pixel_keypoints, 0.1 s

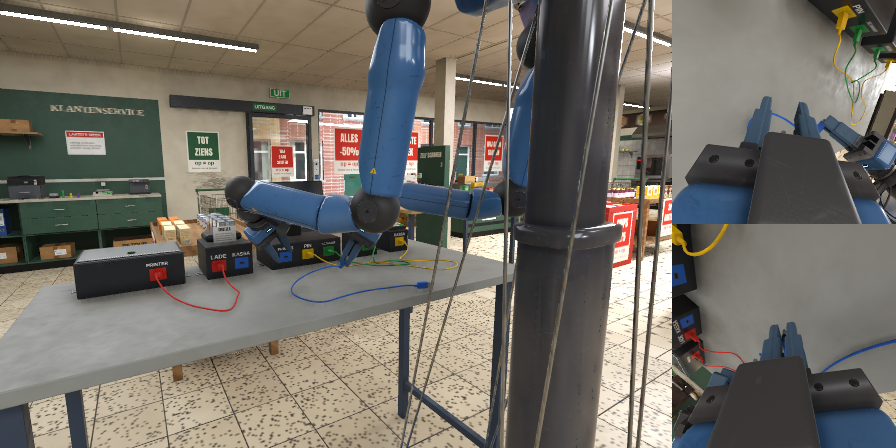R 29 103 1031, -46 84 29, 83 52 -21, 9. L -147 77 976, 31 67 67, 70 -64 31, 32. Base. Camera 320, -1 -99 -15

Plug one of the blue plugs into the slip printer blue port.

R522501508497548499502554503 L425496501452532501438550500 B500500500
